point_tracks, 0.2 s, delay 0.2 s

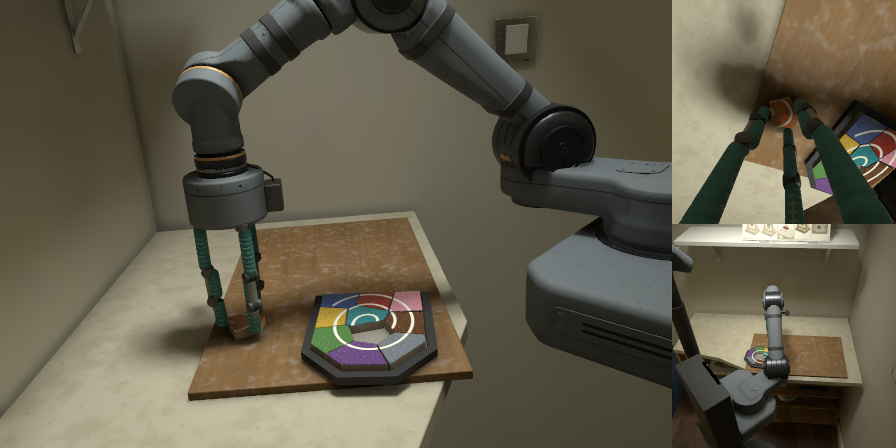R -125 122 769, 8 94 33, 42 -33 84, 45. Base. Camera 1243, -8 -94 -33
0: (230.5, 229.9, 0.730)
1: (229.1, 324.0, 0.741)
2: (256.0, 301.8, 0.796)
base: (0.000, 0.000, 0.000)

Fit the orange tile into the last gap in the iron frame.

0: (228.5, 213.9, 0.722)
1: (228.3, 308.2, 0.736)
2: (253.2, 288.6, 0.787)
